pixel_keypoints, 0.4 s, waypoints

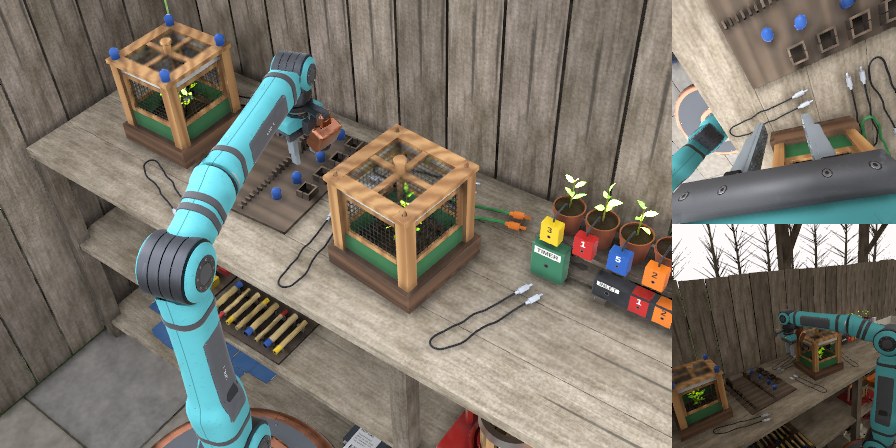R -73 -167 1976, 9 73 68, 71 -52 47, 46. Base. Camera 2298, -9 -72 -69

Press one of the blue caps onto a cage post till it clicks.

R430368581427434579446415578 B500500500
